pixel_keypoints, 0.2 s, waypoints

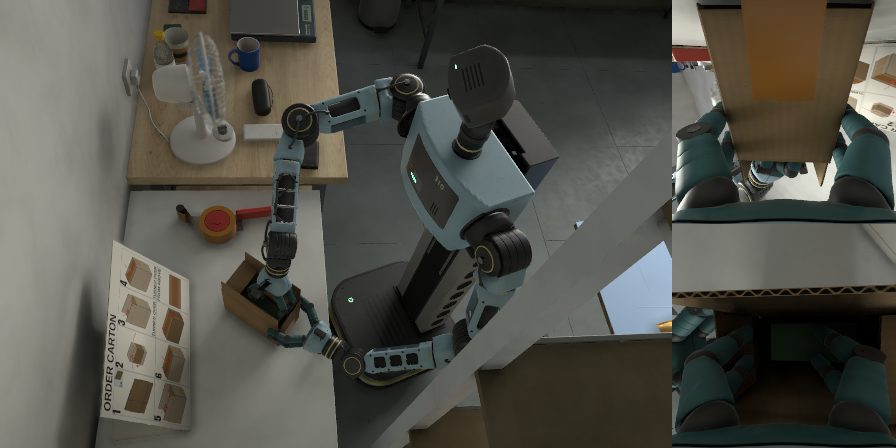R -176 220 1459, -20 76 61, -83 -46 30, 62, tips 19 -39 131, 19 39 131, -19 40 131, -19 -43 131. L -135 248 1468, -84 -51 21, -54 69 -48, 105, tips 19 60 131, 19 -61 131, -19 -62 131, -19 61 131. Base. Camera 1489, 10 -51 -85

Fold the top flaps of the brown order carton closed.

R438564480443623484415595481t500500500i500500500m500500500r500494500 L486672500436660503460613498t500486503i500524504m500517504r500485503 B500500500
